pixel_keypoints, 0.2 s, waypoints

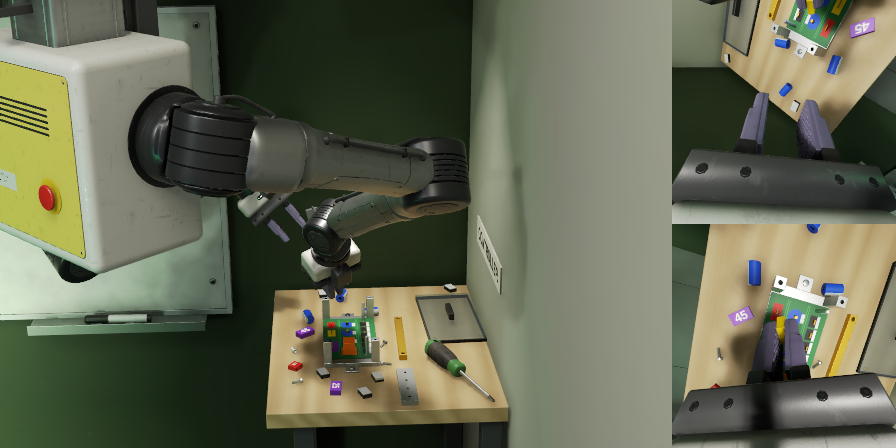R -8 113 1969, 1 63 78, 87 -40 31, 7. L -85 8 2045, 66 73 16, -74 67 1, 31. Base. Camera 884, -2 -94 -34

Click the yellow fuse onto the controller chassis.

R493520508489598499499594497 L413435500 B500500500
